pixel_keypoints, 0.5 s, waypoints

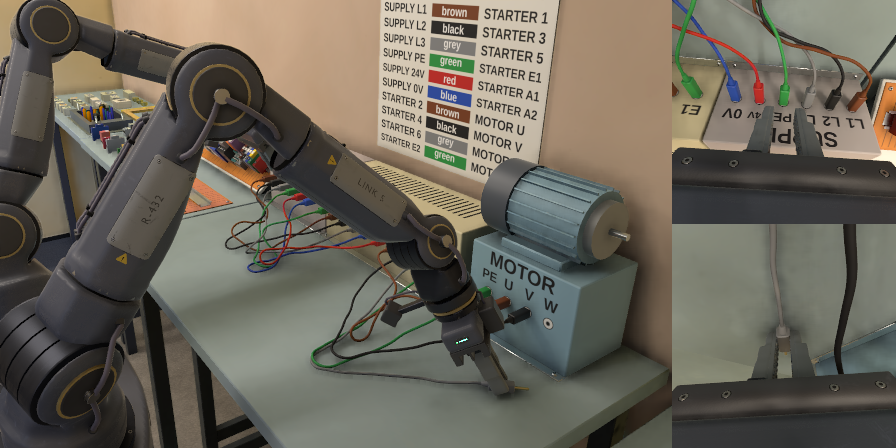R 217 209 813, 49 83 25, 20 -38 90, 12. L -129 -124 1301, 42 68 59, -56 -31 76, 21. Base. Camera 526, 0 -92 -39

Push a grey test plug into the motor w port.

R600554446642660481636649468 L411348500
